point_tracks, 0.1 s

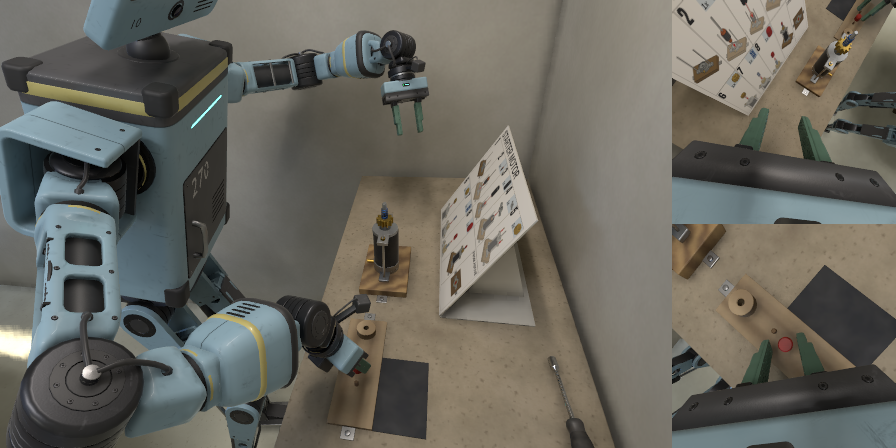R 37 255 782, 43 52 73, 65 38 -66, 35. L 190 -244 1066, 16 99 7, -98 16 -7, 43. Base. Camera 695, -9 -82 -57
0: (326.1, 338.1, 0.694)
1: (344.9, 349.9, 0.800)
2: (365.0, 367.3, 0.764)
10: (402.0, 81.0, 1.057)
11: (396.9, 129.9, 1.064)
12: (420.6, 126.4, 1.068)
base: (0.000, 0.000, 0.000)

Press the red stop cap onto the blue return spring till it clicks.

0: (328.6, 341.1, 0.702)
1: (346.8, 352.3, 0.808)
2: (366.8, 369.6, 0.772)
10: (402.0, 81.0, 1.058)
11: (396.9, 129.9, 1.064)
12: (420.6, 126.3, 1.068)
